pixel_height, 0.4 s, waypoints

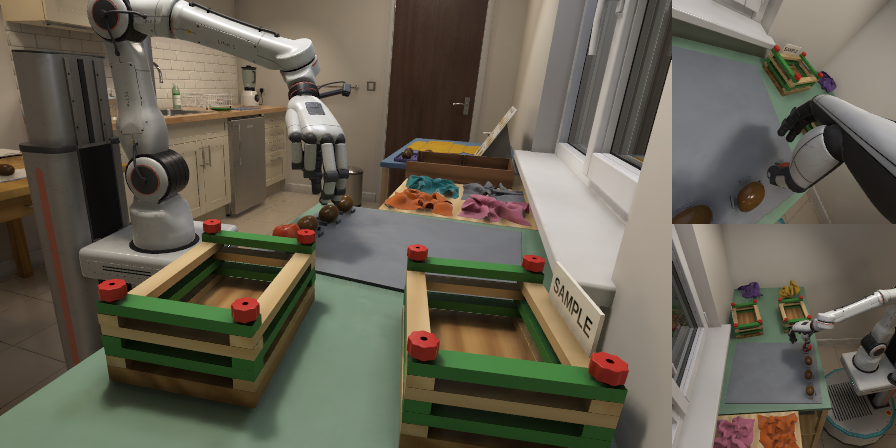R -19 216 849, -1 100 -1, 36 -1 -93, 62, tips 21 25 176, 34 108 178, 9 108 178, -14 57 94, -31 55 85. Base. Camera 347, 1 32 95, 100 -4 0

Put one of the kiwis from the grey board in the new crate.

R327188108501448500500t500499500r500500499l500500500 B500500500
